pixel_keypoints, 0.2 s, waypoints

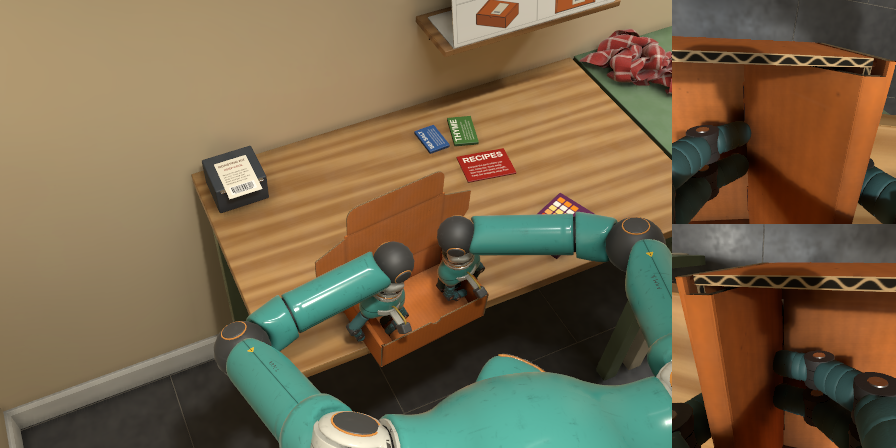R 255 131 1627, 16 47 87, -83 55 -14, 3, tips 0 -20 147, 12 1 142, -12 -1 141. L 74 208 1560, -11 60 79, -88 32 -36, 42, tips 0 30 145, 12 -29 146, -12 -30 146. Base. Camera 1364, -2 -64 -77

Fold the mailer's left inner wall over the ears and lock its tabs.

R621558500626591500619597501t500529486i500488494m500489494 L546608500526663502547649498t500491498i500507499m500504499 B500500500
